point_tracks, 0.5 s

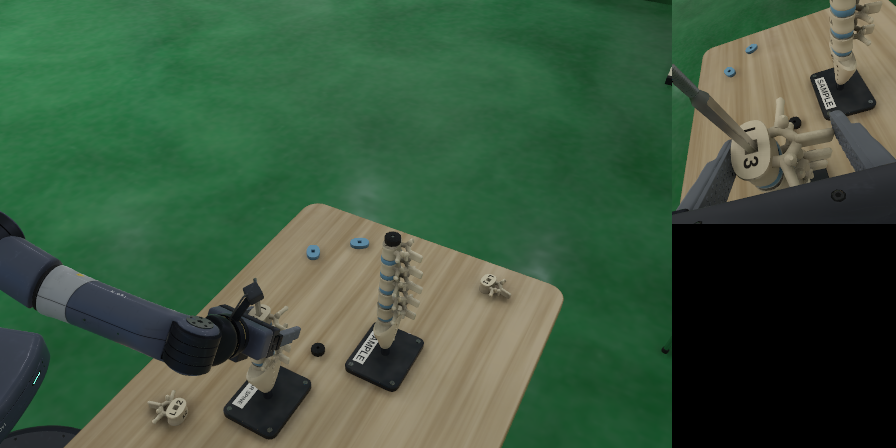R -112 171 1140, 42 -1 91, 86 32 -39, 83. Base. Camera 1089, 0 -77 -63
0: (231.8, 333.0, 1.031)
1: (246.3, 310.9, 1.160)
2: (295.5, 333.3, 1.120)
base: (0.000, 0.000, 0.000)

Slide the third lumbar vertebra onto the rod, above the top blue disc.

0: (231.6, 334.5, 1.034)
1: (242.9, 310.9, 1.166)
2: (298.7, 336.4, 1.120)
